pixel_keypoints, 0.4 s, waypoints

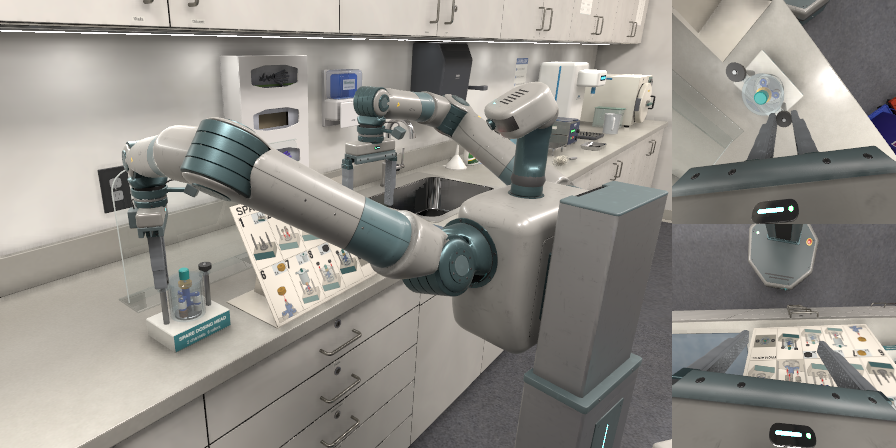R 85 -48 1266, 0 94 34, -78 21 -59, 128. L -369 117 1044, 0 94 33, 25 32 -91, 27. Base. Camera 615, 0 -94 -34

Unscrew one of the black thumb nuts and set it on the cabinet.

R533402500553463500510479500 L319501499334582517318579484 B500500500
